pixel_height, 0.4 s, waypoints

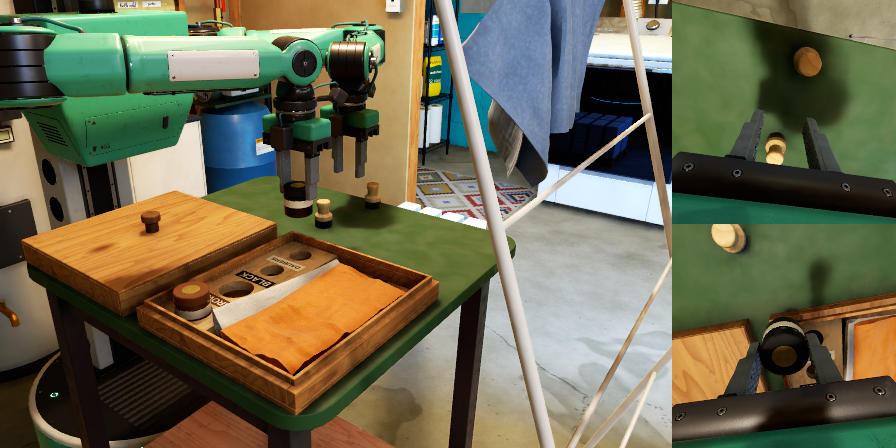R -65 316 907, 0 100 0, 78 0 -62, 47. L 24 339 1095, 0 100 1, 79 1 -61, 43. Base. Camera 435, 0 39 92, 100 1 0

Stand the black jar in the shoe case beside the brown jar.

R257211121500500500490 L322180093500500500500 B500500500
